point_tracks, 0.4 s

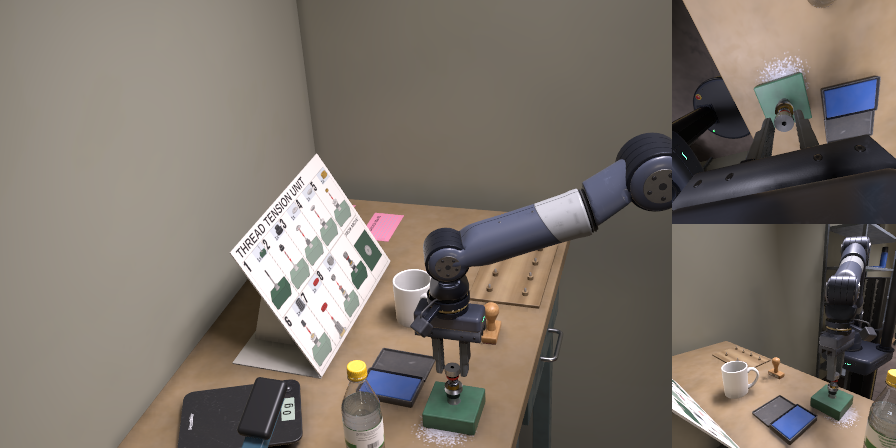R 199 243 1553, 11 87 48, -93 -8 35, 31. Camera 1103, -10 -87 -49
0: (448.1, 307.4, 1.495)
1: (466.1, 367.3, 1.544)
2: (436.8, 363.2, 1.562)

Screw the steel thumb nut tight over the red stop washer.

0: (447.9, 307.5, 1.495)
1: (463.5, 359.8, 1.562)
2: (438.6, 370.8, 1.544)
